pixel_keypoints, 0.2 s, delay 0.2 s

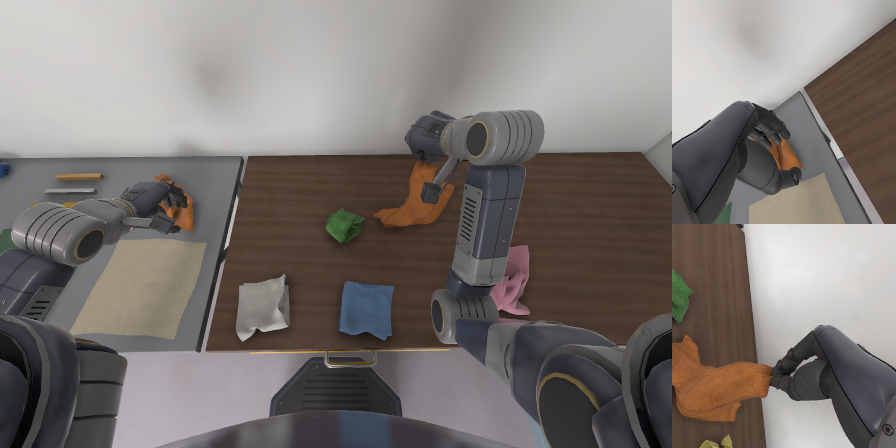R 192 -143 581, 34 13 93, -69 -63 34, 0, tips 16 41 125, 22 52 126, 8 51 126, -12 47 122, -28 49 109. L -341 -18 590, 0 36 93, 2 93 -36, 40, tips 15 -19 125, 21 -74 125, 4 -74 125, -12 -75 122, -27 -77 109. Base. Head 0 57. Camera 1471, 0 -54 -84

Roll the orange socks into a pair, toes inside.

R571343455583389461575380462t504541476i496476488m497488493r500500500l500500500 L305446500339503502345469498t500500500i500500500m500500500r500500500l500501500
